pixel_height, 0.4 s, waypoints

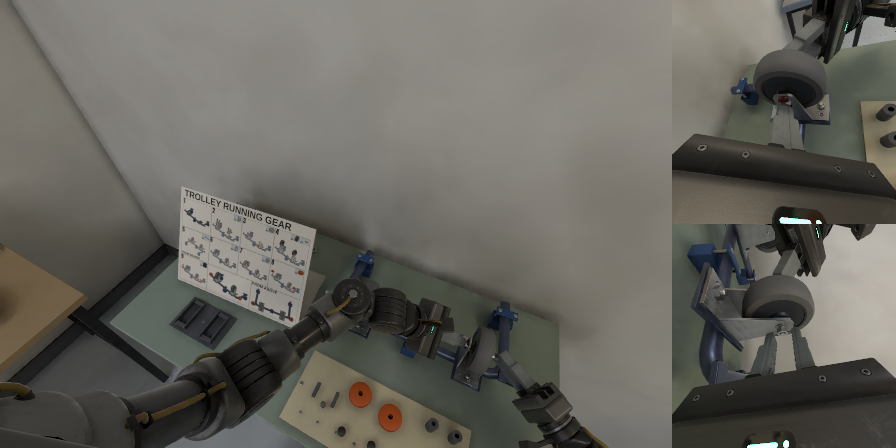R 359 679 241, -49 -10 87, -8 -98 -16, 23. L 275 680 282, 83 56 -5, -38 49 -78, 0. Base. Camera 816, 0 73 69, 100 0 0

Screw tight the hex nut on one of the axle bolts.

R502359136499500501477 L459340136500500500500 B500500500
